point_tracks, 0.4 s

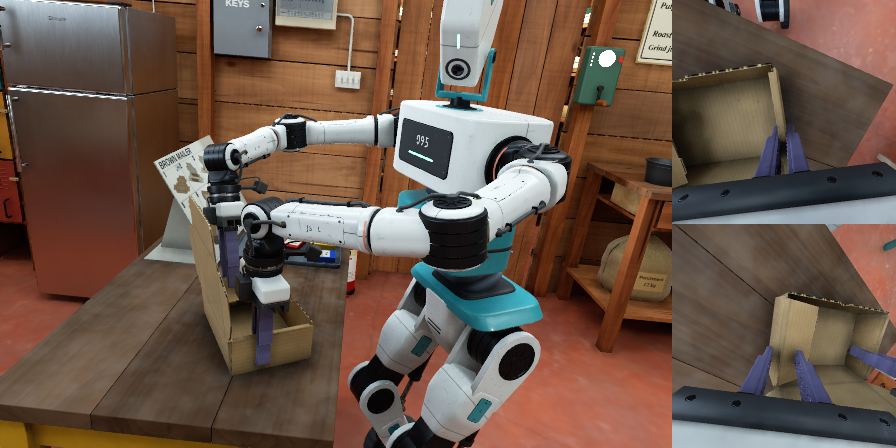R -224 119 997, 5 100 8, 45 5 -89, 38. L -134 233 835, -8 94 33, 44 33 -83, 9. Base. Camera 541, 8 -94 -34
0: (225.9, 223.0, 0.988)
1: (226.7, 276.8, 1.023)
2: (233.4, 281.0, 0.971)
10: (262.1, 293.6, 0.795)
11: (262.8, 358.0, 0.822)
12: (257.7, 348.8, 0.847)
base: (0.000, 0.000, 0.000)

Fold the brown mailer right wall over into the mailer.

0: (229.6, 239.8, 0.964)
1: (226.7, 286.2, 1.026)
2: (233.1, 297.3, 0.982)
10: (261.6, 294.4, 0.796)
11: (261.8, 357.0, 0.828)
12: (258.3, 350.6, 0.844)
